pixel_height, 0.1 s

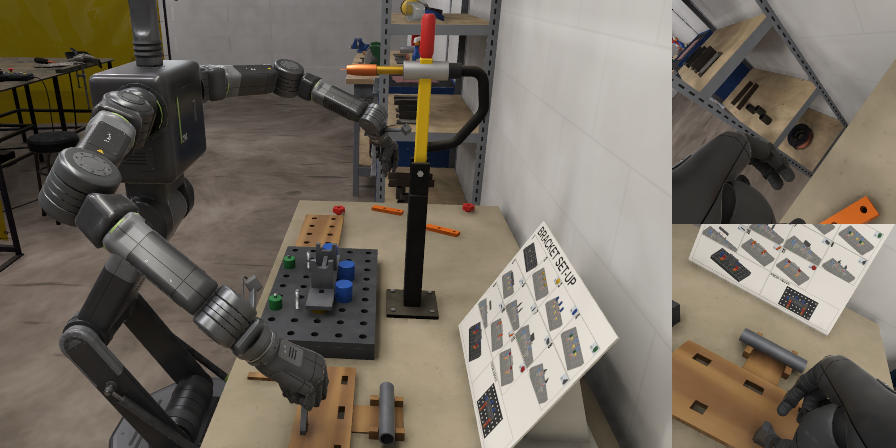R -52 631 762, 1 97 23, 100 0 -8, 10, tips 15 29 125, 15 65 125, 6 43 74, -10 40 66, -21 39 59. L 174 567 1806, 0 100 2, -44 2 -90, 36, tips 15 -21 124, 24 -72 126, 6 -72 125, -10 -40 66, -21 -39 60. Base. Camera 670, 0 39 92, 100 0 0

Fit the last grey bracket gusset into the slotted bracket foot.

R303407017499501499500t500500500i500500500m500500500r500500500l499500500 L388170104500500500499t500500501i500500500m500500500r500500500l500500500 B500500500
